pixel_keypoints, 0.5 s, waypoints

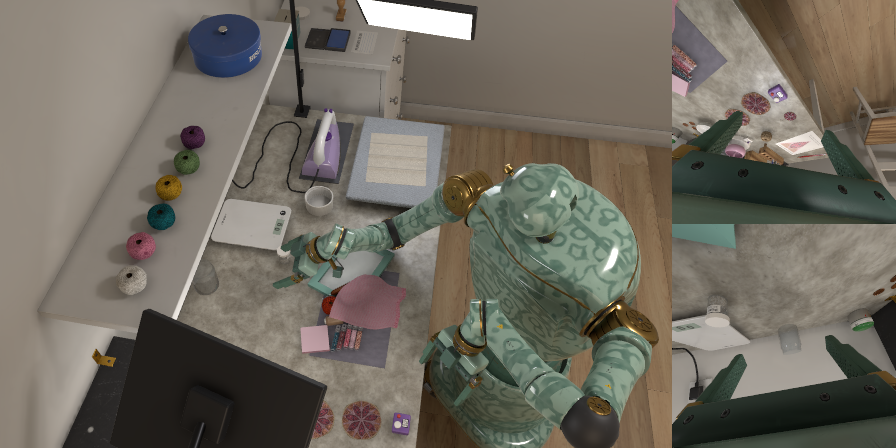R -145 113 1632, -74 33 58, -12 79 -60, 110. L 238 348 1359, -32 75 58, 56 64 -52, 110. Camera 1493, -2 -61 -79

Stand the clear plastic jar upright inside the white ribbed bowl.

R414536514390527512378586513 L628679500
